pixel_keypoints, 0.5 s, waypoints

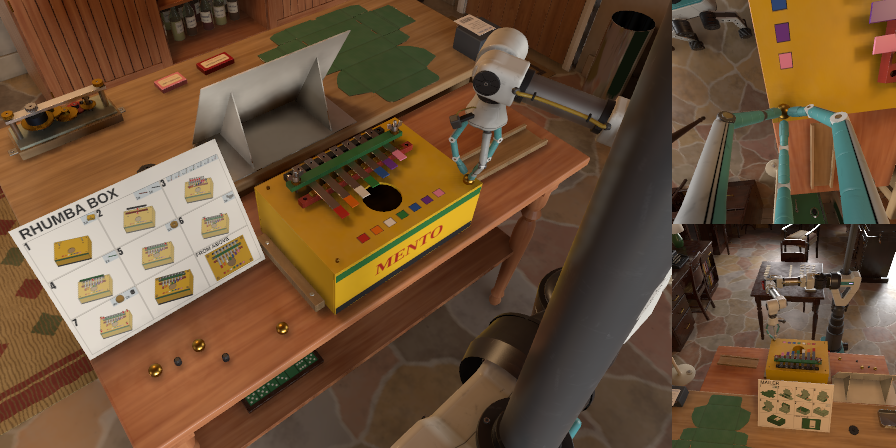R 300 -116 1187, -1 65 76, 1 -76 65, 12, tips 0 -11 199, 11 7 199, -12 7 199. Base. Camera 1759, 0 -66 -76

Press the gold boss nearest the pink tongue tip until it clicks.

R644358500634426503632416497t500509500i491494500m509494500 B500500500
